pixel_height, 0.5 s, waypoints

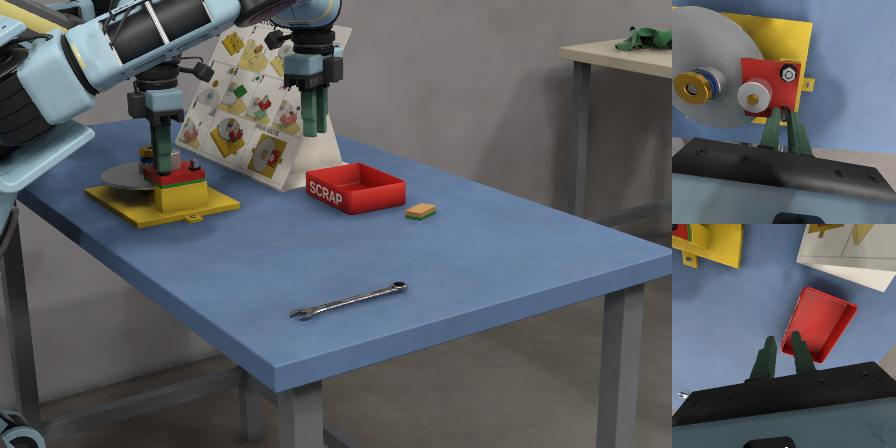R -42 401 1734, 0 100 -1, 46 1 89, 22. L -282 442 1688, -1 100 0, 42 1 -91, 12. Base. Camera 533, -1 31 95, 100 2 0

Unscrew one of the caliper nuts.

R314126132 L162161091500369500488 B500500500
